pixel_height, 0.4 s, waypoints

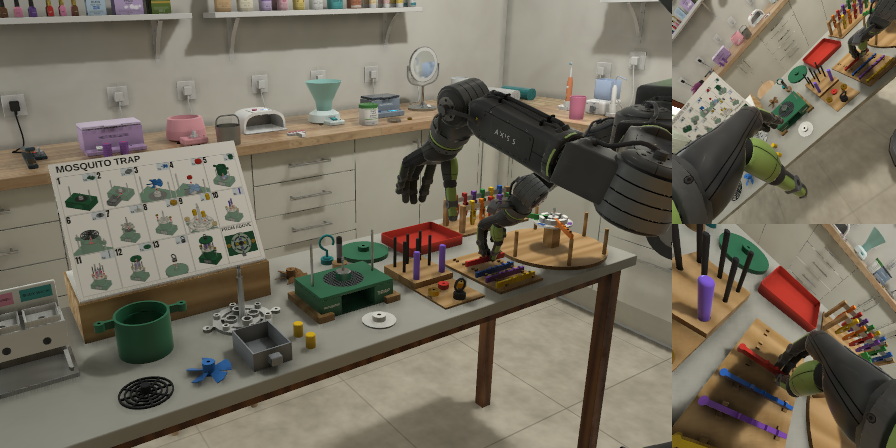R 386 616 1485, 0 100 -1, -51 1 86, 1, tips 15 39 124, 23 56 125, 6 55 126, -9 40 58, -21 40 53. L 169 336 1048, 1 100 0, 36 0 -93, 96, tips 15 12 123, 21 -106 124, 4 -106 125, -13 -107 122, -28 -104 102. Base. Camera 646, -1 33 94, 100 2 0

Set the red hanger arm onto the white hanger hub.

R500220119500500500499t501512496i499495498m500494497r499502498l500501497 L434204311 B500500500
